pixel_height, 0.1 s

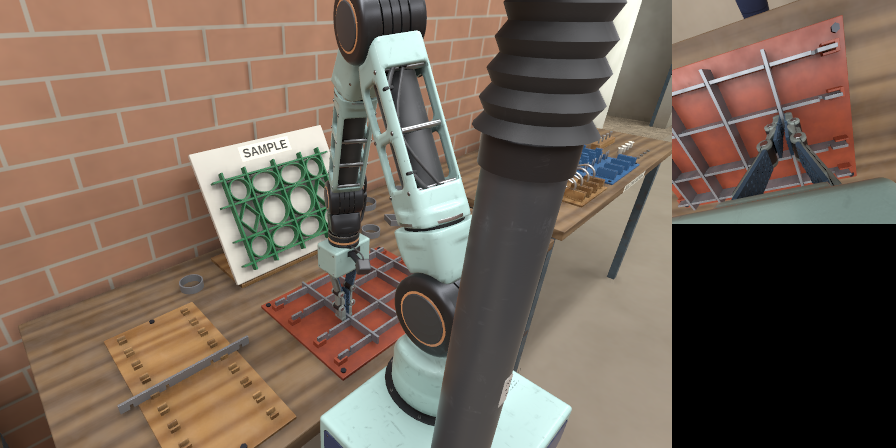R 19 613 729, 1 100 0, -75 1 -66, 5. Base. Camera 650, 0 48 88, 100 0 0

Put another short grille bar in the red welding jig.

R343310034500500500495 B500500500
